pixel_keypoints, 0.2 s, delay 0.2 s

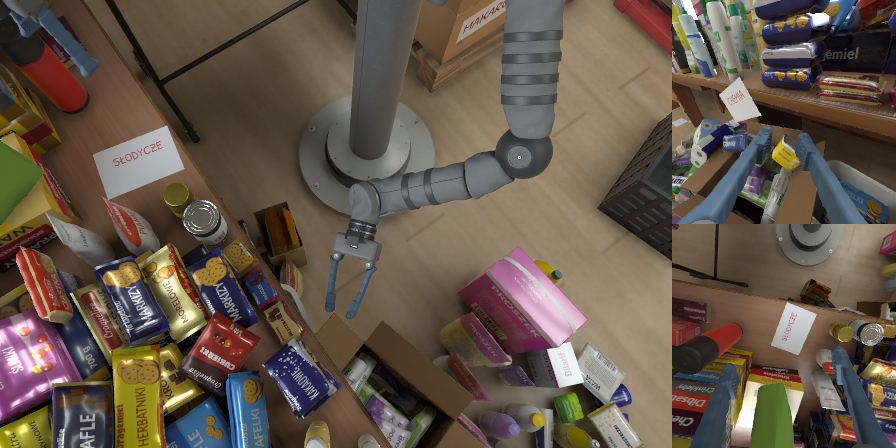R -468 -299 830, -1 30 95, 82 54 -17, 124. L 11 186 1081, -26 97 -2, -91 -23 35, 33. Camera 1824, 1 -30 -95

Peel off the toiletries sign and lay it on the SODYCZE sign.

R180156500 L523605484504684480529689494
